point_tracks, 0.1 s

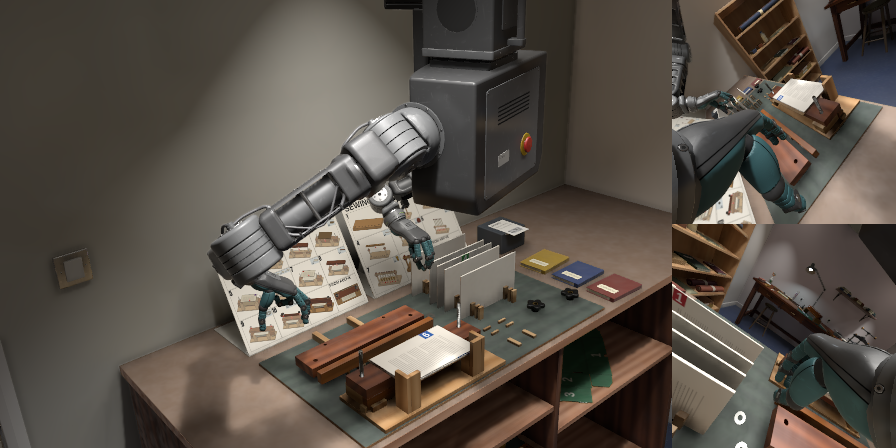R 241 114 1991, 22 96 19, 58 3 -82, 10, tips 15 34 125, 24 59 125, 6 59 125, -10 40 66. L -123 230 1691, 7 92 39, -95 18 -25, 86, tips 15 4 124, 24 -97 125, 6 -97 125, -10 -40 66. Base. Camera 1059, -6 -92 -39
0: (413.6, 222.6, 1.968)
1: (418.4, 263.6, 2.003)
2: (425.6, 264.5, 1.979)
3: (0.015, 0.034, 0.125)
4: (0.024, 0.059, 0.125)
5: (0.006, 0.059, 0.125)
6: (-0.010, 0.040, 0.066)
10: (278.0, 275.2, 1.644)
11: (260.9, 325.3, 1.678)
12: (304.6, 315.8, 1.705)
13: (0.015, 0.004, 0.124)
14: (0.024, -0.097, 0.125)
15: (0.006, -0.097, 0.125)
16: (-0.010, -0.040, 0.066)
base: (0.000, 0.000, 0.000)

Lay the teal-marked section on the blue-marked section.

0: (421.2, 211.8, 2.015)
1: (423.7, 251.4, 2.057)
2: (431.0, 252.8, 2.033)
4: (0.024, 0.060, 0.125)
5: (0.006, 0.060, 0.125)
10: (278.0, 275.3, 1.644)
11: (260.8, 325.4, 1.678)
12: (304.6, 316.0, 1.705)
16: (-0.010, -0.040, 0.067)
